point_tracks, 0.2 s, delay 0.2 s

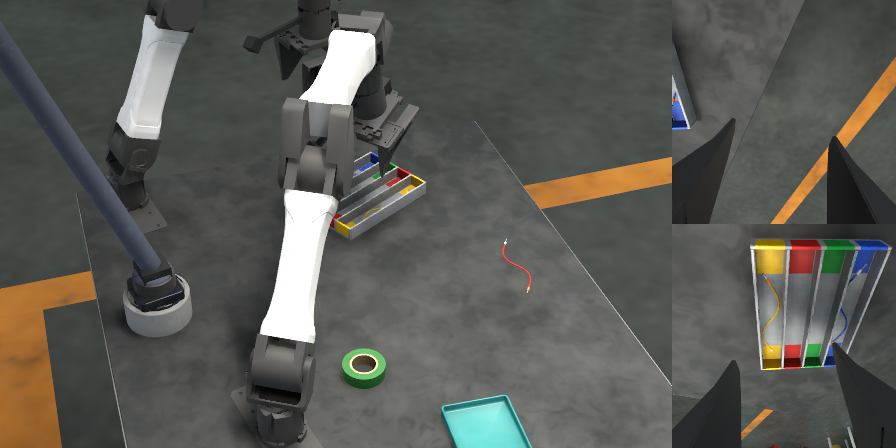R 42 -99 1814, 15 59 79, -84 -34 41, 75. L -72 -249 1987, 2 78 63, -51 -53 68, 75. Camera 1152, -2 -79 -61
0: (351.1, 111.9, 1.719)
1: (386.2, 171.2, 1.794)
2: (336.4, 152.5, 1.833)
10: (291.2, 22.4, 1.912)
11: (281.6, 70.8, 2.019)
12: (307.5, 94.7, 1.955)

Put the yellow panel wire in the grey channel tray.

0: (349.5, 104.8, 1.700)
1: (384.7, 166.0, 1.774)
2: (334.4, 147.6, 1.814)
10: (291.2, 22.4, 1.912)
11: (281.7, 70.9, 2.019)
12: (307.6, 94.7, 1.955)
